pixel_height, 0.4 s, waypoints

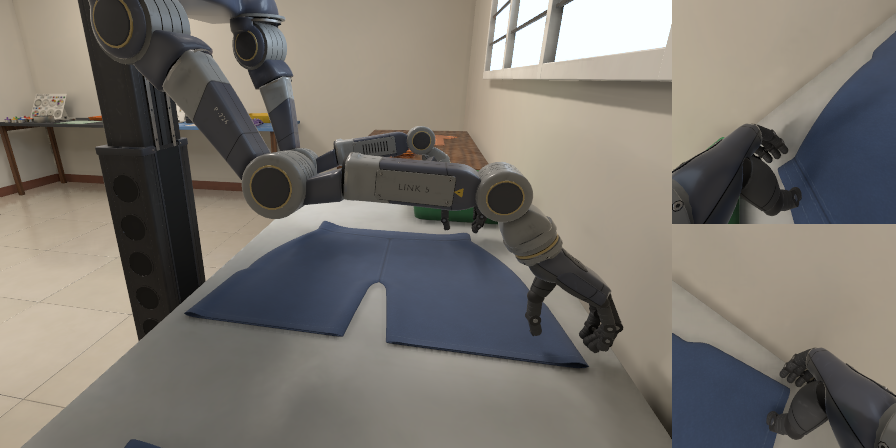R 325 345 481, -1 100 0, 97 1 -23, 52, tips 15 14 124, 21 80 126, 4 80 125, -12 81 122, -27 83 109. L 308 345 912, 0 100 -1, -97 0 23, 51, tips 15 -14 124, 21 -80 125, 4 -80 125, -12 -81 122, -27 -83 109. Base. Camera 386, 0 35 94, 100 1 0

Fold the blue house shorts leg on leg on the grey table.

R561331038500500499499t500500500i500500500m500500500r500500500l500500500 L461226039501500500501t499501500i500500500m500500500r500500500l500500500 B500499500
